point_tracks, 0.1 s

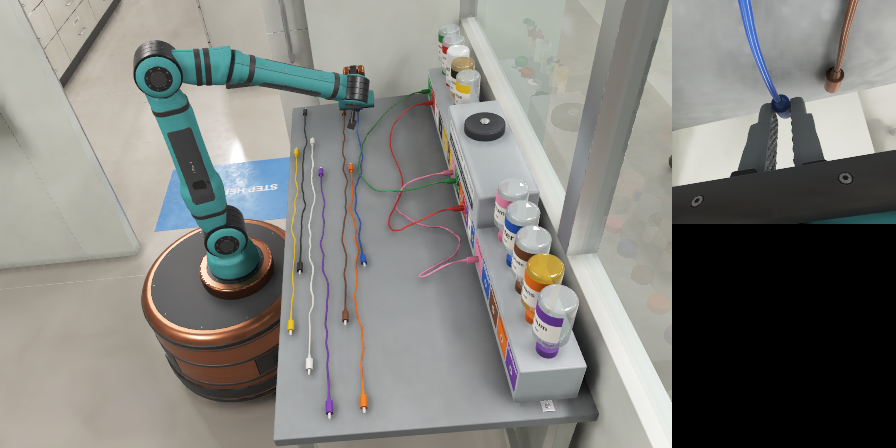R 71 -390 1881, 8 0 100, -99 8 8, 13. Camera 1031, -11 -73 -68
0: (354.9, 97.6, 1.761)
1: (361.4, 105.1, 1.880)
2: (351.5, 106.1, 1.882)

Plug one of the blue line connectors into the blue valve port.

0: (356.4, 88.1, 1.708)
1: (366.2, 96.7, 1.823)
2: (360.0, 96.7, 1.827)
